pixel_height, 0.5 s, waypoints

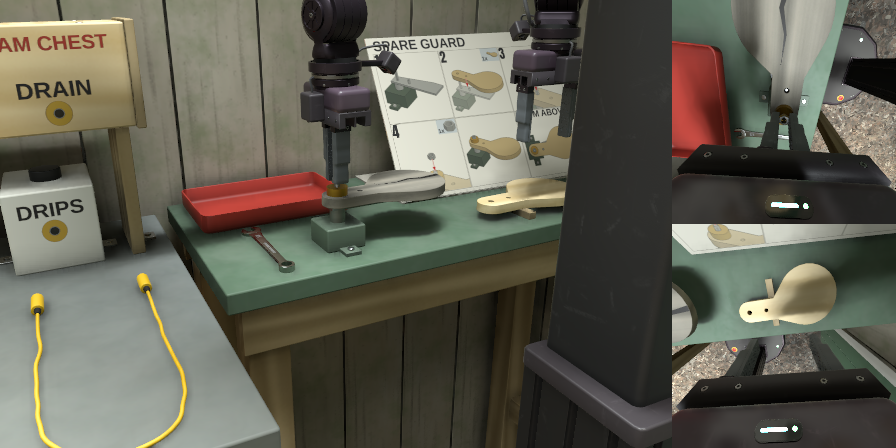R 316 193 911, 0 100 0, 91 0 40, 70. L -3 225 805, 0 100 0, 45 0 -89, 12. Base. Camera 330, -1 35 94, 100 2 0

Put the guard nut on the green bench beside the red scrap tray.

R544130137 L335170109500403500488 B500500500
